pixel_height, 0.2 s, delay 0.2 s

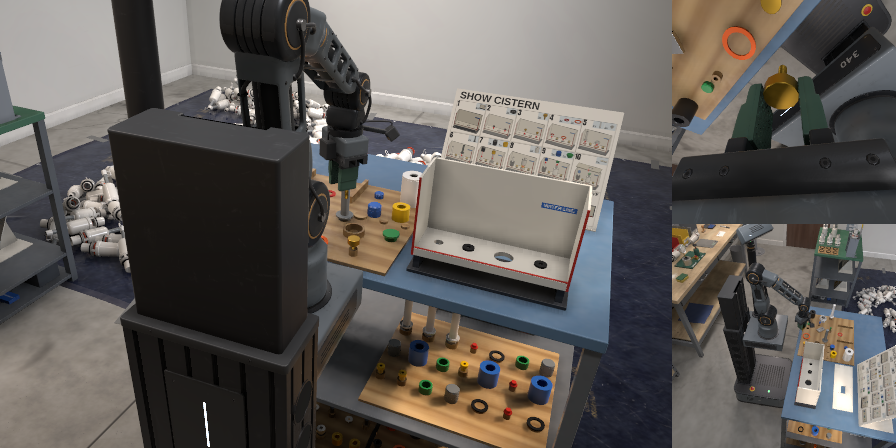R 31 498 1086, -1 100 0, 49 0 -87, 27. Base. Camera 701, 2 48 88, 100 -3 0

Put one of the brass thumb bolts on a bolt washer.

R387193203499503500489 B500500500
